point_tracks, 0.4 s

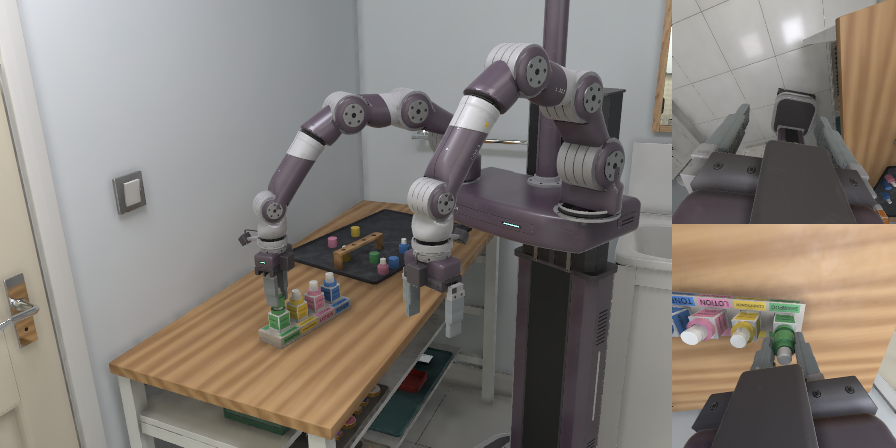R -139 173 1474, 4 95 32, -43 31 -85, 31. L 173 169 1120, 5 94 32, -58 -24 78, 94. Base. Camera 742, -5 -94 -32
0: (272.3, 248.9, 1.436)
1: (281.6, 292.1, 1.496)
2: (270.6, 300.9, 1.452)
10: (431.1, 255.0, 1.082)
11: (410.1, 306.4, 1.165)
12: (454.5, 328.9, 1.076)
base: (0.000, 0.000, 0.000)

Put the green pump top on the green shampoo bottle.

0: (272.2, 249.3, 1.436)
1: (284.6, 295.8, 1.478)
2: (267.2, 297.9, 1.471)
10: (431.2, 255.0, 1.082)
11: (410.1, 306.3, 1.165)
12: (454.5, 328.8, 1.076)
